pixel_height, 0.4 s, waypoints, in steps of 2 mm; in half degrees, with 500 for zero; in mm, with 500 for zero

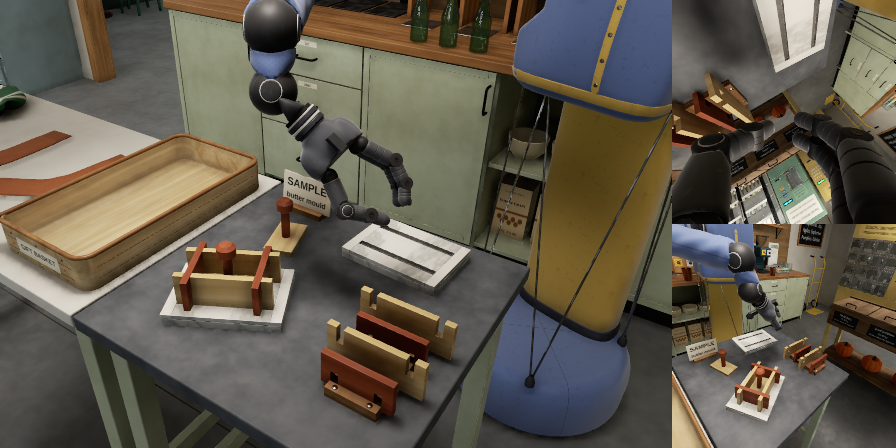R 92 497 834, 72 66 -24, 65 -51 56, 24, tips 0 -24 176, 15 22 178, -15 22 178. Camera 1493, 1 54 84, 100 -1 0

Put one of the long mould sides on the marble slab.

R401256474468473539501t500500500i500500500m500500500
